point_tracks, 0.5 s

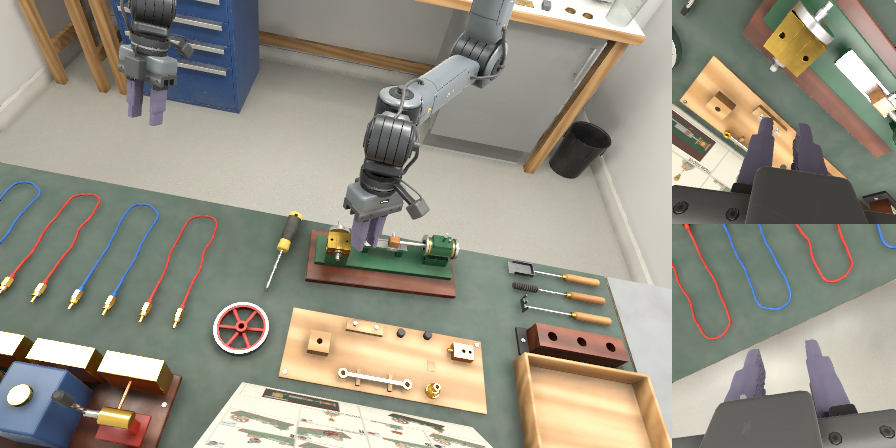R -386 -222 823, -28 84 46, -91 -38 14, 40. L 54 30 761, -14 77 62, 85 -22 47, 21. Base. Camera 768, 13 -60 -79
0: (148.3, 52.5, 0.767)
1: (157.1, 118.8, 0.819)
2: (132.1, 108.8, 0.827)
10: (376.7, 186.1, 0.686)
11: (372.5, 236.3, 0.771)
12: (354.5, 241.6, 0.751)
base: (0.000, 0.000, 0.000)

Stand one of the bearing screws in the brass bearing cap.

0: (148.3, 52.5, 0.767)
1: (157.1, 118.9, 0.818)
2: (132.1, 108.8, 0.827)
10: (395.5, 256.4, 0.649)
11: (385.2, 287.4, 0.751)
12: (374.4, 303.1, 0.727)
